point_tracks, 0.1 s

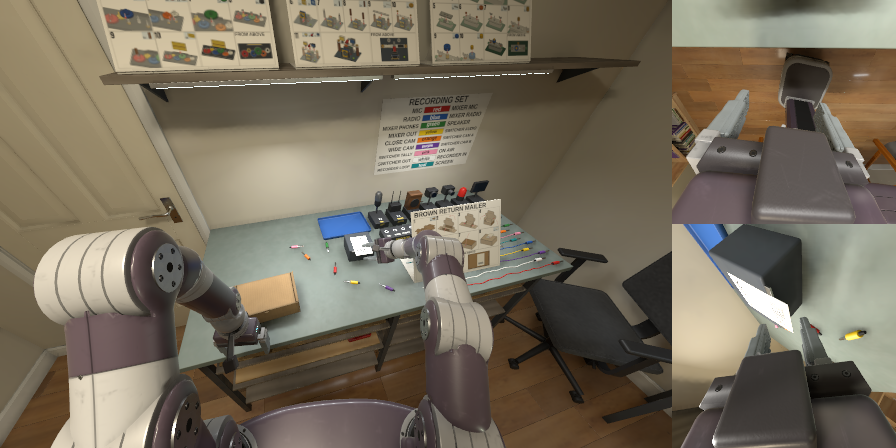R 130 118 950, -61 15 78, 14 99 -9, 44. L -243 344 618, 0 78 63, 100 -5 6, 94. Base. Head -4 40. Camera 794, 0 -77 -64
0: (388.1, 249.0, 0.857)
1: (364.6, 243.3, 0.953)
2: (366.9, 258.4, 0.947)
10: (234.5, 326.5, 0.542)
11: (267.8, 345.9, 0.621)
12: (225.6, 349.3, 0.614)
base: (0.000, 0.000, 0.000)
head: (-0.070, 0.692)

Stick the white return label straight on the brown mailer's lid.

0: (384.2, 249.1, 0.872)
1: (361.4, 243.3, 0.968)
2: (363.6, 258.1, 0.963)
10: (234.6, 326.6, 0.542)
11: (267.9, 345.9, 0.621)
12: (225.7, 349.3, 0.614)
